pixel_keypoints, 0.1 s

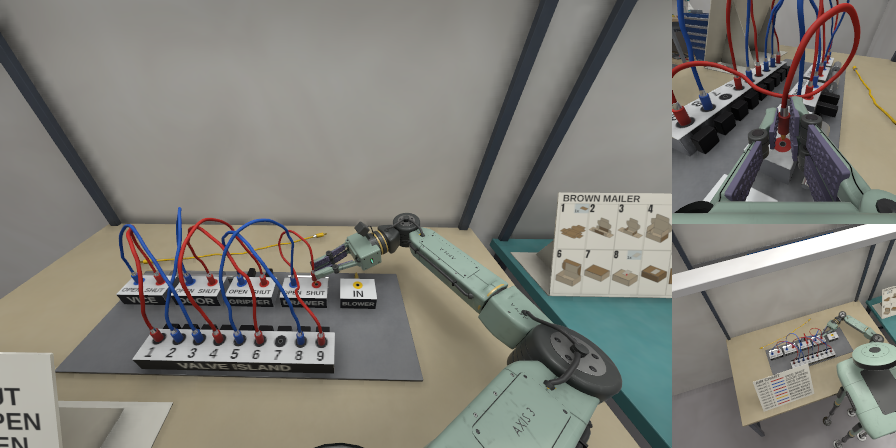R -38 112 575, -91 39 -15, -36 -56 74, 12. Base. Camera 518, 0 -82 -57

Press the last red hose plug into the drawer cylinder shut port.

R526539506485573514482564498 B500500500
